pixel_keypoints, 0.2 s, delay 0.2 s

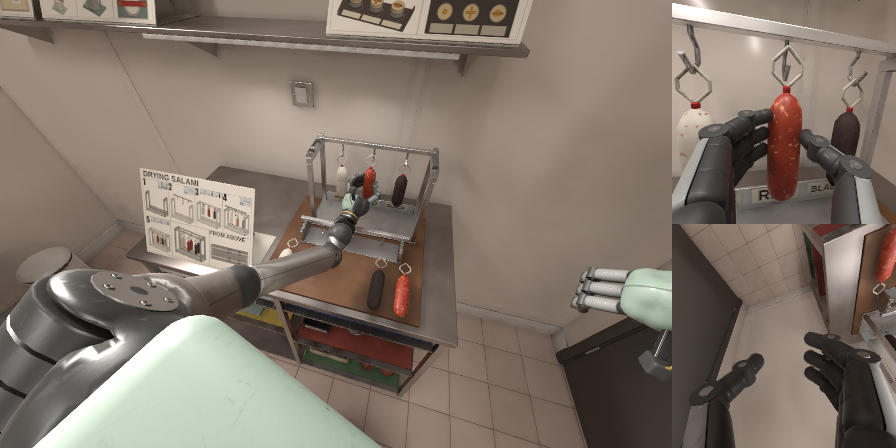R 451 132 412, 28 31 91, -84 -39 38, 45, tips 0 -32 145, 23 31 146, 0 31 147, -23 31 146. L 111 -144 894, 43 -77 48, 90 32 -29, 32, tips 0 26 144, 23 -21 146, 0 -24 147, -23 -24 146. Base. Camera 1587, 0 -69 -72

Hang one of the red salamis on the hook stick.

R845617499802636497748604502t500500500i500500500m500500500r500500500 L518475535536440530527436525t500490497i500502499m500507498r500506498 B500500500
